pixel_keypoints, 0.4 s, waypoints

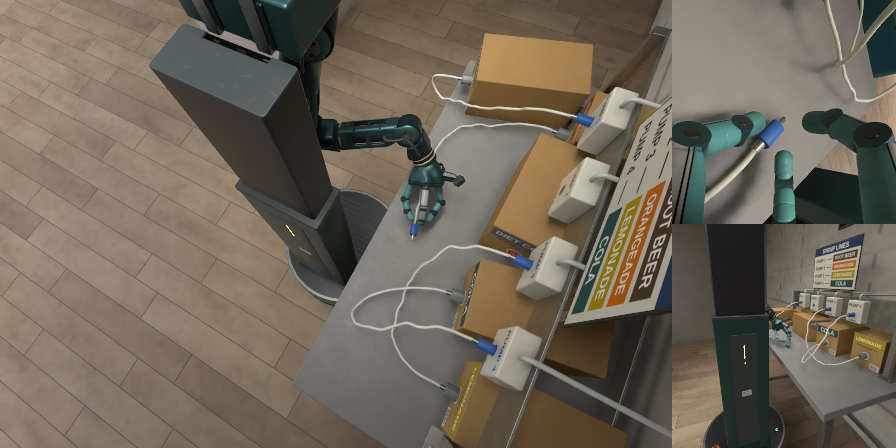R 232 -16 1012, -6 95 31, -94 5 -33, 38, tips 0 -27 152, 24 14 152, -23 13 153. Base. Camera 1028, -11 -33 -94

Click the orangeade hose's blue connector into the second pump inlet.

R589422503593485506573487503t500500500i500500500m499500500 B500500500
